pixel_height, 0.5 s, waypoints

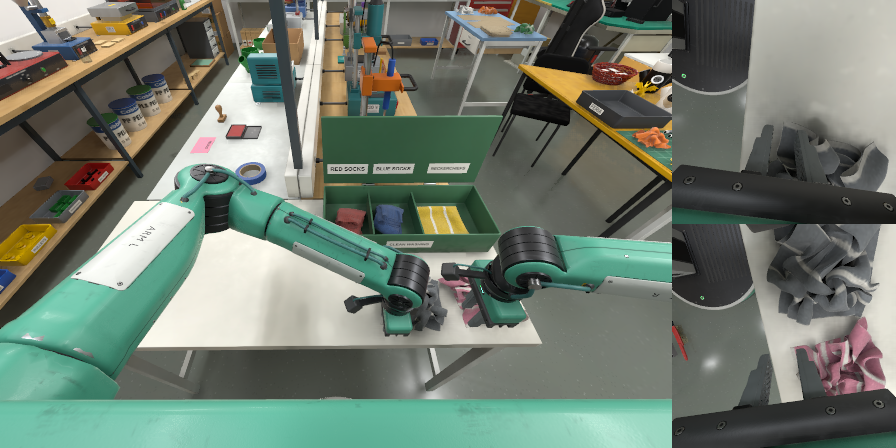R 282 525 213, 0 100 1, -1 -1 100, 28. L 119 604 227, 0 100 4, -1 -4 100, 25. Base. Head 0 49. Camera 630, 0 75 66, 100 0 0

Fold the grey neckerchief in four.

R471312104 L385321013500500500500 B500500500
